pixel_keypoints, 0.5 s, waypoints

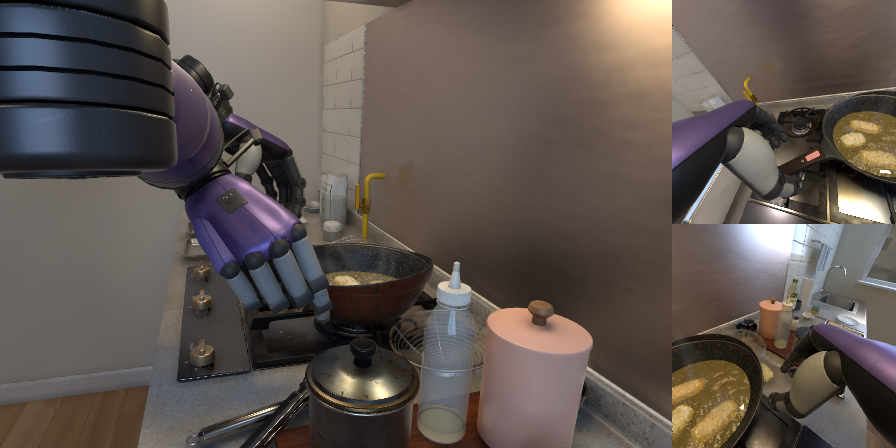R -48 127 718, 38 83 41, 55 16 -82, 33, tips 26 41 218, 27 123 219, 11 76 130, -17 70 116, -37 68 105. L -142 -27 1024, 16 98 8, -67 17 -73, 88, tips 26 -25 217, 36 -139 219, 7 -139 219, -22 -140 213, -48 -143 191. Camera 1317, 3 -97 -24

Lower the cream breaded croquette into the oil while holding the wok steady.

R450542501472622502488638502t500500500i499501500m500500500r500500500l500500500 L430419504422501508454491501t500495500i500505500m500505500r500505500l500503500
